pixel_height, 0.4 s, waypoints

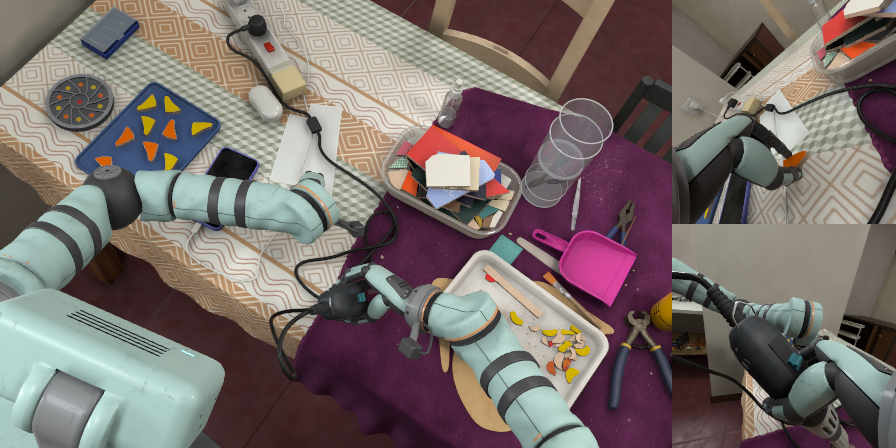R 75 995 361, -66 74 -10, -36 -20 91, 22, tips 13 17 103, 17 54 106, 2 49 104. L 33 1112 570, -1 100 0, -1 0 -100, 6, tips 13 -26 105, 13 -53 105, 6 -36 58. Base. Camera 1155, 6 90 44, 100 -7 0

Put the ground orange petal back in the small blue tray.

R342301161500500500485t502510498i500492498m501499500 L305205042501504500494t500496499i501504499m500500500 B500500500
